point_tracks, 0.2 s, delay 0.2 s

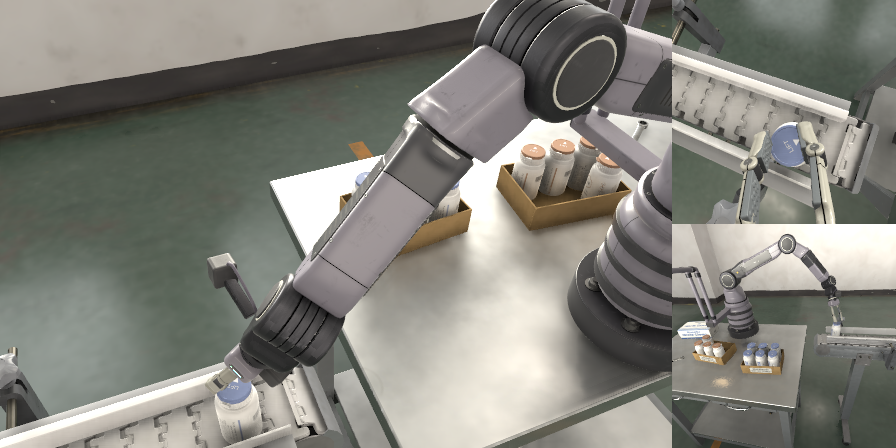R -119 162 650, -44 41 80, 57 -56 61, 25. Camera 683, 0 -74 -67
0: (265.1, 342.6, 0.555)
1: (213.1, 384.7, 0.637)
2: (240.7, 356.1, 0.664)

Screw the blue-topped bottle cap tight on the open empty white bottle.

0: (323.4, 361.1, 0.508)
1: (230.2, 411.8, 0.573)
2: (292.2, 343.2, 0.632)
